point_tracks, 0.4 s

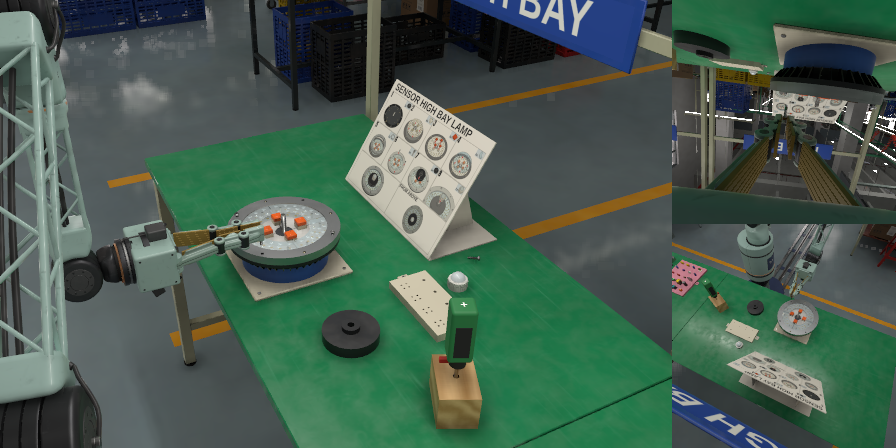R -171 16 1379, 90 -22 37, -43 -49 76, 9. Camera 913, -1 -84 -54
0: (192.2, 244.8, 1.335)
1: (252.9, 234.8, 1.367)
2: (248.1, 227.5, 1.390)

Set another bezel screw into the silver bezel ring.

0: (193.2, 251.0, 1.342)
1: (252.7, 239.8, 1.379)
2: (249.4, 234.8, 1.394)
